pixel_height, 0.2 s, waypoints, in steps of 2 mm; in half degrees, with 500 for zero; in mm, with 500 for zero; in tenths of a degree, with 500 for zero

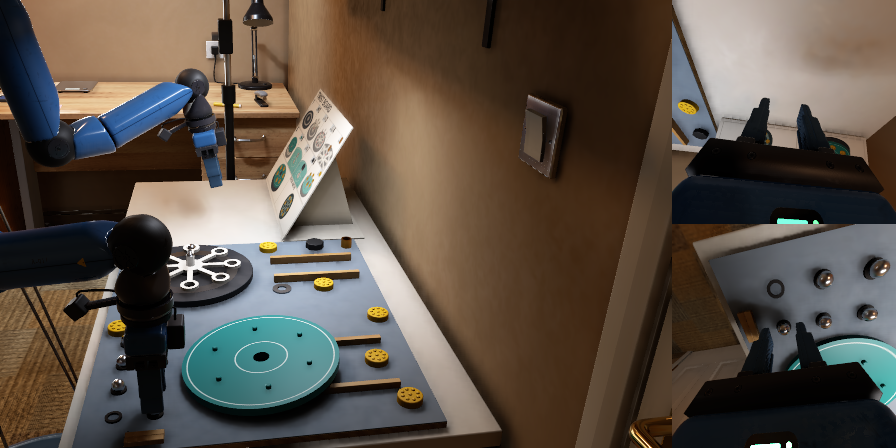R -226 560 710, 0 100 1, -18 -1 98, 34. L -266 502 1437, 20 98 4, -18 0 98, 40. Base. Camera 1388, 2 39 92, 100 -4 0

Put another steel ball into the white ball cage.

R153397410 L215177443 B500500500
